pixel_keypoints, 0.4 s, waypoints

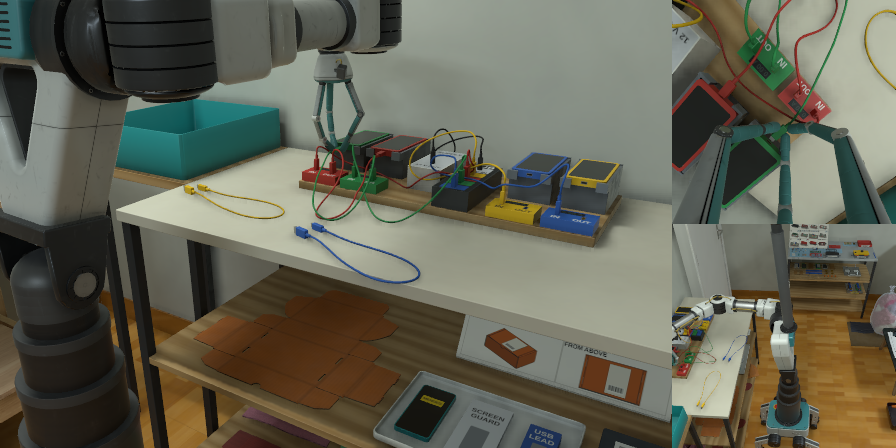R 2 -173 1328, 5 94 32, -96 -4 29, 10, tips 0 -13 199, 8 8 198, -7 6 198. Base. Camera 403, 0 -93 -36

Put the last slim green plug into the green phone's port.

R497303503505384503497384501t500511497i491492496m508493496 B500500500
